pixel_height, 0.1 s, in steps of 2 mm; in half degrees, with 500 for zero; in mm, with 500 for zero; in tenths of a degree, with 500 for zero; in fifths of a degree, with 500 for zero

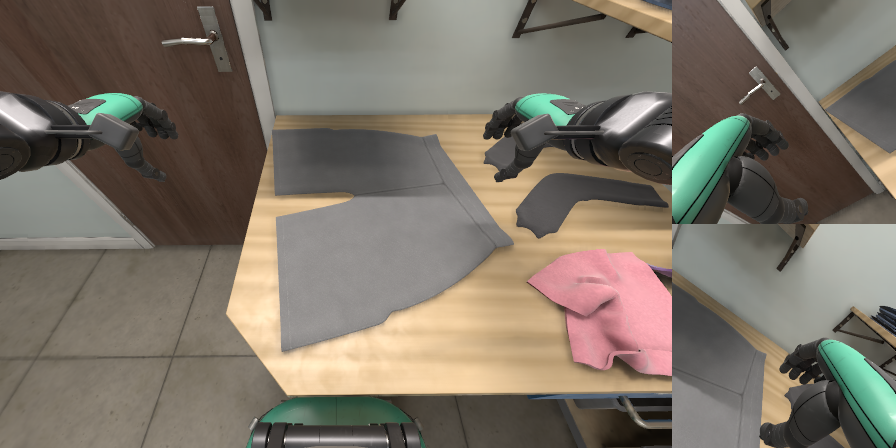R 261 254 345, 0 93 37, 0 -37 93, 62, tips 15 8 125, 21 85 126, 4 85 125, -12 86 122, -28 88 109. L -279 253 345, 1 93 37, 0 37 -93, 62, tips 15 -8 125, 21 -85 126, 4 -85 125, -12 -86 122, -27 -88 109. Base. Head 0 42. Camera 1246, 0 79 62, 100 0 0

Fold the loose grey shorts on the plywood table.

R491162486500500500501t500500500i500500500m500499500r500500500l500501500 L168162486500500500501t500500500i500500500m500499500r500500500l500500501 B500500500
